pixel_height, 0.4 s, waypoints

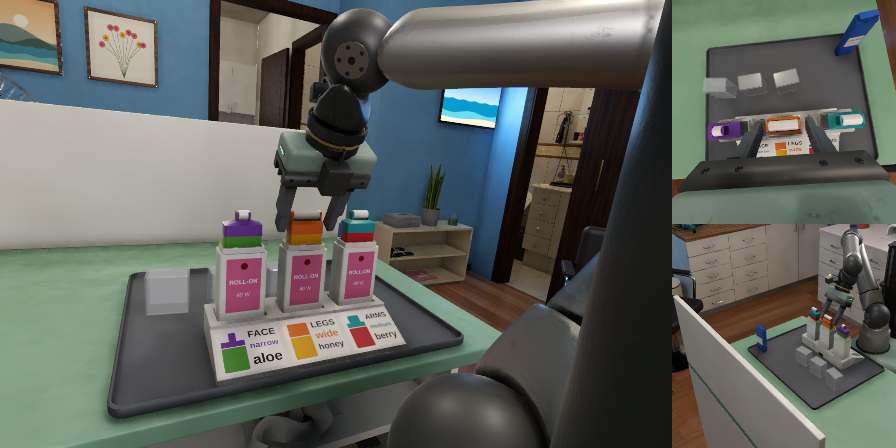R -31 108 487, -21 88 44, 90 0 43, 60. Base. Camera 277, 2 22 98, 100 -9 0

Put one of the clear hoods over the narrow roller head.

R304190209500500500514 B500500500
